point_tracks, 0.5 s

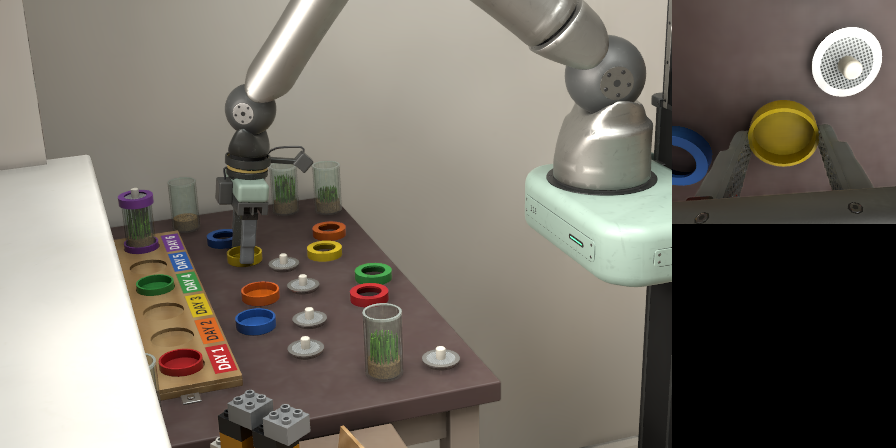R -146 38 1710, -8 95 32, 27 33 -90, 53. Camera 659, -5 -93 -36
0: (246.0, 174.0, 1.672)
1: (237.4, 239.6, 1.743)
2: (246.6, 255.9, 1.677)

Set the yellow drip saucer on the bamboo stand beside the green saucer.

0: (217.1, 168.6, 1.595)
1: (209.2, 237.7, 1.665)
2: (217.6, 254.3, 1.600)
